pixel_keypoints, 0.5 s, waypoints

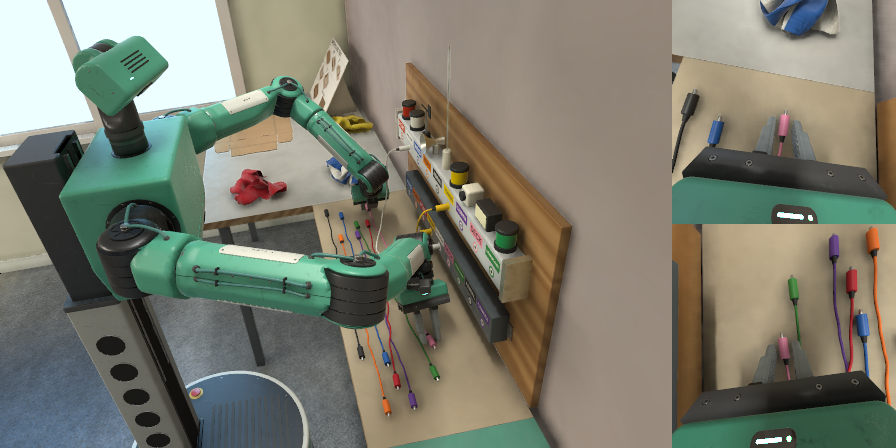R 217 258 1178, 21 97 12, -96 23 -15, 24. L 104 -61 1666, -1 36 93, 98 -17 8, 24. Base. Camera 913, -10 -82 -56

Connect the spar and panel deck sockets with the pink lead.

R583592502596665500589668503 L533448501534471501528472502 B500500500
